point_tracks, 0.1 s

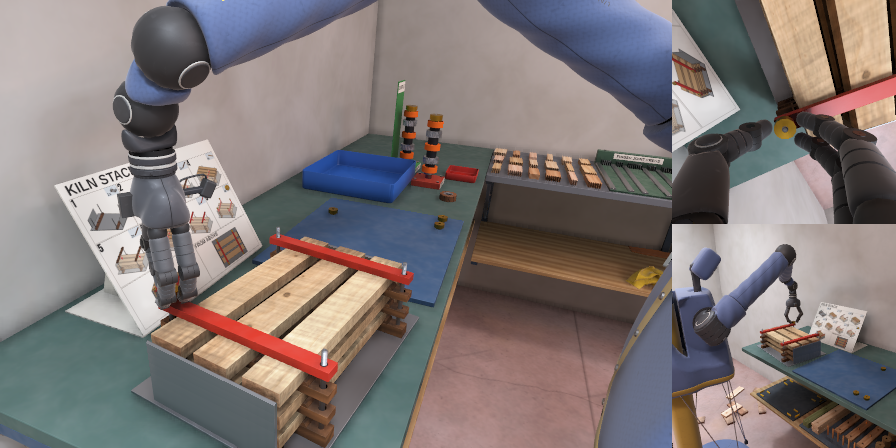R -253 92 679, -5 92 39, 60 34 -73, 30, tips 0 -27 176, 15 26 178, -15 26 178. Base. Camera 1372, 5 -92 -39
0: (158.1, 210.2, 0.632)
1: (161.5, 277.2, 0.697)
2: (172.3, 291.8, 0.661)
3: (0.000, -0.027, 0.176)
4: (0.015, 0.026, 0.178)
5: (-0.015, 0.026, 0.178)
base: (0.000, 0.000, 0.000)

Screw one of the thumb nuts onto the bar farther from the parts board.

0: (157.5, 209.8, 0.631)
1: (153.6, 279.6, 0.688)
2: (178.9, 288.6, 0.668)
3: (0.000, -0.027, 0.177)
